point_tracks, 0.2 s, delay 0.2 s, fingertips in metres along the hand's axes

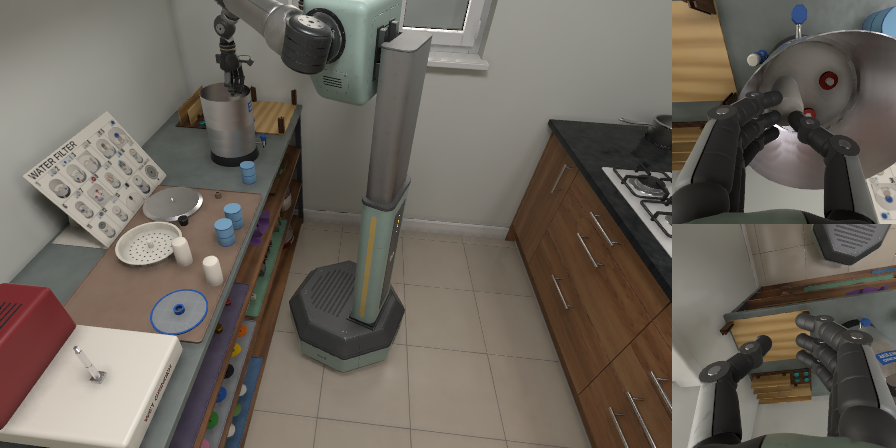R -125 -751 1615, -3 75 67, -17 65 -74, 25, tips 0 -23 145, 23 21 147, 0 21 146, -23 20 146. L -410 -538 1526, -4 75 65, -22 63 -74, 6, tips 0 14 145, 23 -11 146, 0 -11 146, -23 -11 146. Base. Camera 1723, 3 -75 -66
0: (305.1, 14.7, 1.536)
1: (306.8, 44.5, 1.632)
2: (304.3, 47.7, 1.599)
3 thumb: (0.000, -0.023, 0.145)
4 index: (0.023, 0.021, 0.147)
5 middle: (0.000, 0.021, 0.146)
6 ring: (-0.023, 0.020, 0.146)
10: (228.4, 57.9, 1.448)
11: (231.5, 90.2, 1.516)
12: (234.2, 87.8, 1.536)
13 thumb: (0.000, 0.014, 0.145)
14 index: (0.023, -0.011, 0.146)
15 middle: (0.000, -0.011, 0.146)
16 ring: (-0.023, -0.011, 0.146)
base: (0.000, 0.000, 0.000)

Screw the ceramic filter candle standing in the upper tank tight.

0: (304.8, 14.8, 1.537)
1: (306.6, 44.5, 1.633)
2: (304.1, 47.8, 1.600)
3 thumb: (0.000, -0.022, 0.145)
6 ring: (-0.023, 0.021, 0.146)
10: (228.6, 59.5, 1.451)
11: (229.3, 90.9, 1.525)
12: (236.4, 90.0, 1.535)
13 thumb: (0.000, 0.013, 0.145)
14 index: (0.023, -0.012, 0.146)
15 middle: (0.000, -0.013, 0.148)
16 ring: (-0.023, -0.011, 0.147)
